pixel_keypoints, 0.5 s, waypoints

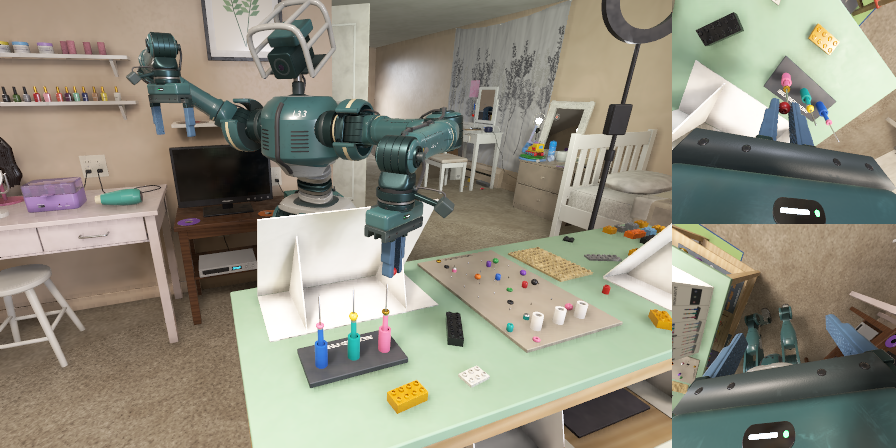R -438 -253 981, 0 94 35, -89 -15 43, 110. L 104 81 666, 0 94 35, -71 25 -66, 15. Base. Camera 504, -1 -94 -35

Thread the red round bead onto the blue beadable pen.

R332290500 L493482453489581463498575446 B500500500
